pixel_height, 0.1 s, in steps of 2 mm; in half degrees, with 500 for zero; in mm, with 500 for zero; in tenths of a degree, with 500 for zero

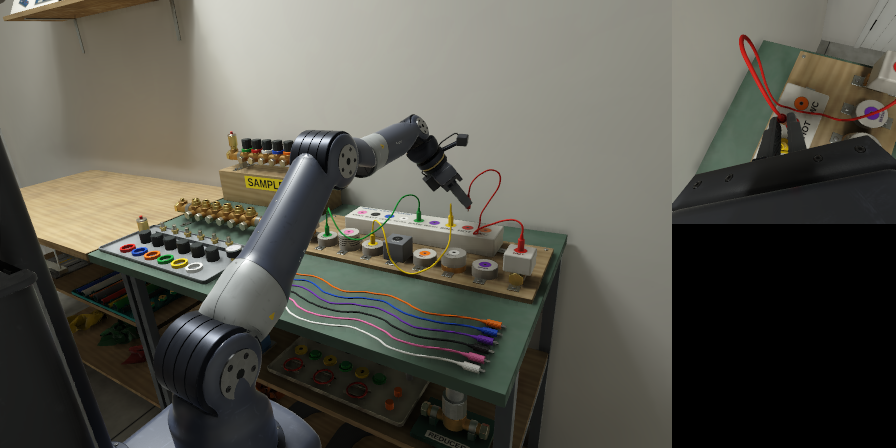R 291 368 1023, 60 80 5, 8 1 -100, 12. Base. Camera 1362, -3 37 93, 100 8 0

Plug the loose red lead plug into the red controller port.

R464199497500500500489 B500500500
